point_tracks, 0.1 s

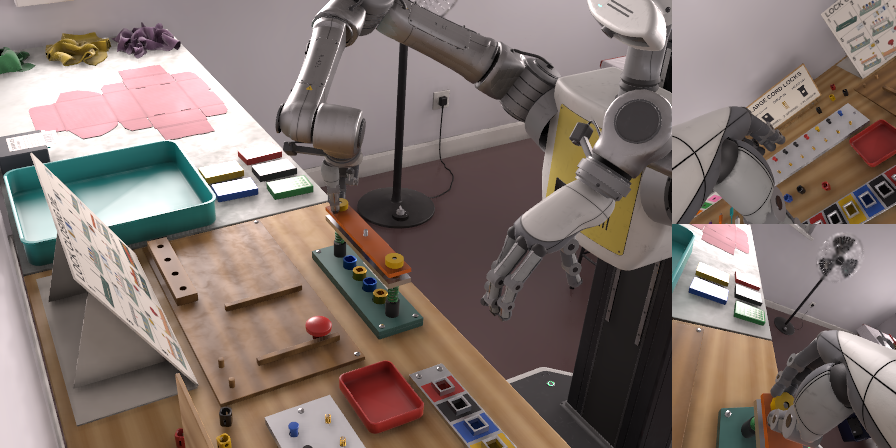R 0 -44 1492, -1 84 54, 11 -54 84, 18, tips 16 33 133, 26 62 134, 8 72 136, -11 46 60. L 247 79 984, 0 85 53, 90 -23 37, 104, tips 9 10 133, 25 -112 135, 7 -113 135, -11 -113 131. Base. Camera 882, 0 -85 -53
0: (335.7, 143.7, 1.427)
1: (333.9, 205.2, 1.477)
2: (336.0, 195.0, 1.508)
3: (0.016, 0.033, 0.133)
4: (0.026, 0.062, 0.134)
5: (0.008, 0.072, 0.136)
6: (-0.011, 0.046, 0.060)
10: (545.4, 203.7, 0.921)
11: (570.7, 273.5, 1.007)
12: (491.2, 299.2, 0.961)
13: (0.009, 0.010, 0.133)
14: (0.025, -0.112, 0.135)
15: (0.007, -0.113, 0.135)
16: (-0.011, -0.113, 0.131)
base: (0.000, 0.000, 0.000)

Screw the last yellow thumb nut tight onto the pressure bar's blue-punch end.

0: (336.3, 143.4, 1.427)
1: (334.9, 203.1, 1.482)
2: (336.1, 196.9, 1.502)
3: (0.018, 0.059, 0.124)
4: (0.023, 0.053, 0.131)
5: (0.006, 0.054, 0.129)
10: (545.5, 203.8, 0.921)
11: (570.8, 273.6, 1.007)
12: (491.3, 299.3, 0.961)
